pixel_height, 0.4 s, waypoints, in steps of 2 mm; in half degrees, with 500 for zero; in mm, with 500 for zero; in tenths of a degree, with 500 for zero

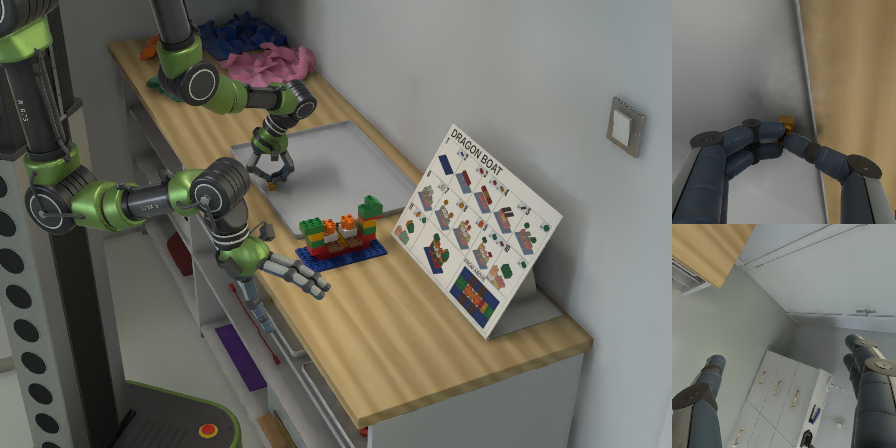R -72 1032 1282, 68 66 -31, 60 -75 -27, 126, tips 0 -75 146, 12 74 147, -12 74 147. L -162 1321 2145, 0 100 0, -99 0 -13, 0, tips 0 8 130, 12 -8 132, -12 -8 131. Base. Camera 2106, 0 56 83, 100 0 0

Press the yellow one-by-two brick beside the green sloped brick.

R291306537i500500500m500500500 L271180392501500499500t500496496i500502498m500502498 B500500500
